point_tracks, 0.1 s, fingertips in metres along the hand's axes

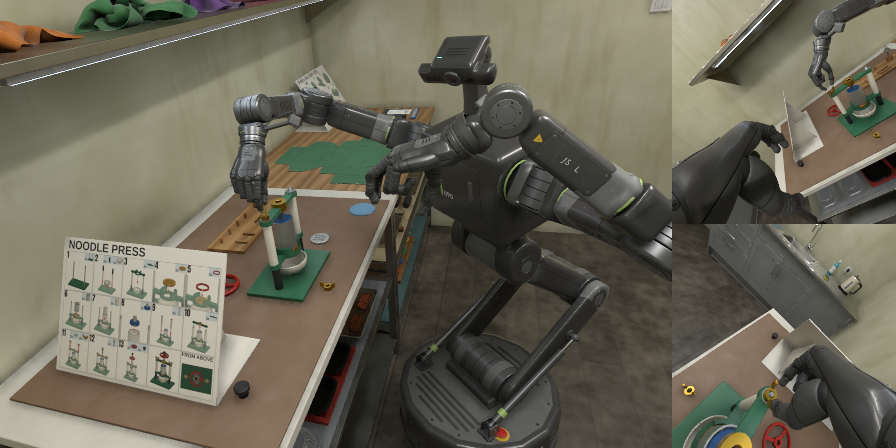R -176 -49 1098, 10 87 49, -13 50 -86, 10, tips 15 29 124, 16 65 125, 6 43 74, -10 40 66, -22 39 60. L 108 -38 780, -19 82 54, 95 29 -11, 66, tips 15 -6 124, 24 -87 125, 7 -88 125, -10 -41 66, -21 -39 60. Base. Camera 736, -10 -87 -48
0: (251.5, 154.7, 1.040)
1: (262.7, 199.3, 1.111)
2: (259.3, 205.1, 1.085)
3 thumb: (0.015, 0.029, 0.124)
4 index: (0.016, 0.065, 0.125)
5 middle: (0.006, 0.043, 0.074)
6 ring: (-0.010, 0.040, 0.066)
7 little: (-0.022, 0.039, 0.060)
10: (419.4, 134.8, 0.715)
11: (423.7, 207.9, 0.775)
12: (374.3, 193.3, 0.784)
13 thumb: (0.015, -0.006, 0.124)
14 index: (0.024, -0.087, 0.125)
15 middle: (0.007, -0.088, 0.125)
16 ring: (-0.010, -0.041, 0.066)
17 little: (-0.021, -0.039, 0.060)
base: (0.000, 0.000, 0.000)

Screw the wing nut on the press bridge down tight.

0: (251.8, 155.2, 1.040)
1: (260.0, 200.1, 1.111)
2: (262.3, 205.2, 1.086)
6 ring: (-0.010, 0.040, 0.067)
7 little: (-0.021, 0.040, 0.059)
10: (419.1, 134.9, 0.715)
11: (423.5, 208.0, 0.775)
12: (374.2, 193.4, 0.784)
base: (0.000, 0.000, 0.001)
